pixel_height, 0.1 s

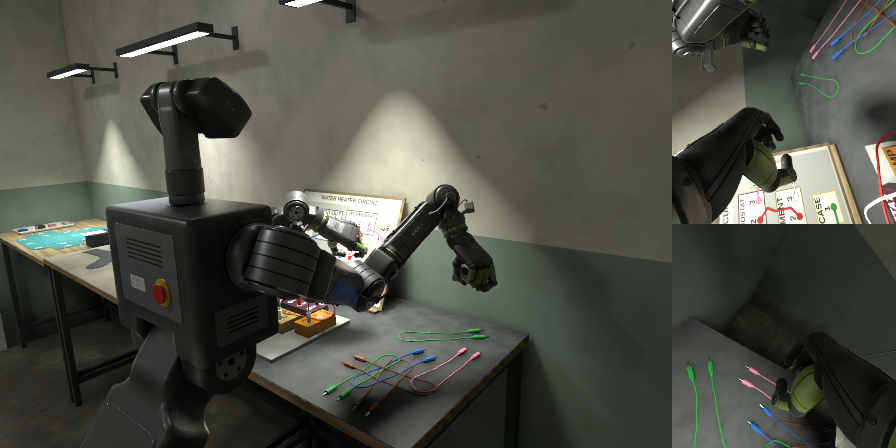R 306 387 1012, -12 99 11, 68 16 -71, 12, tips 17 28 107, 17 66 107, 7 43 74, -10 41 67, -21 39 60. L 29 354 1212, 23 77 59, -93 1 36, 12, tips 17 -28 107, 17 -66 108, 6 -43 74, -10 -40 67, -22 -39 59. Base. Camera 564, -1 21 98, 100 4 0

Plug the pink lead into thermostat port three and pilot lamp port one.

R469288178500500500501t500499500i500500500m500500500r500500499l500500500 L350255211500500500501t501501500i500500500m500500500r500500500l500500500 B514506477
